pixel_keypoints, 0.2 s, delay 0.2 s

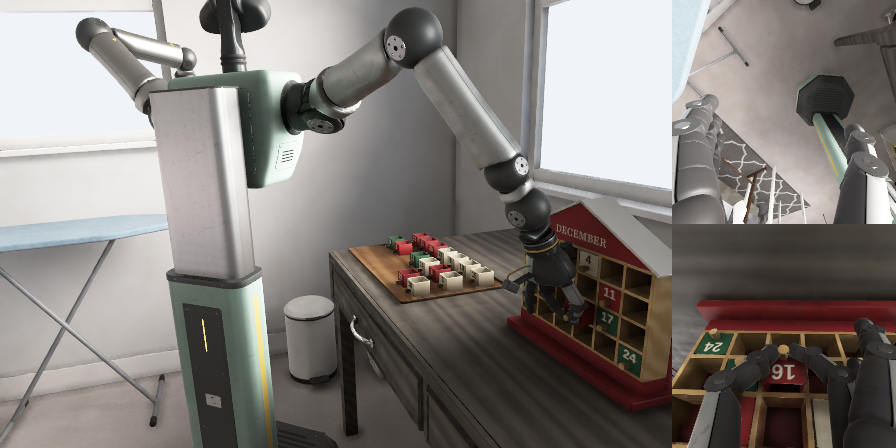R 441 173 884, 44 86 27, -29 -15 94, 7, tips 0 -14 145, 23 78 145, 0 11 146, -23 78 145. L -512 -277 1662, 5 97 24, 91 5 -41, 126, tips 0 76 145, 23 -74 147, 0 -74 147, -23 -74 147. Base. Camera 1303, -5 -97 -24

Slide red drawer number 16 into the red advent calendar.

R712566488741636502728628507t500498500i500500500m500502500r500500500 L354333500 B500500500
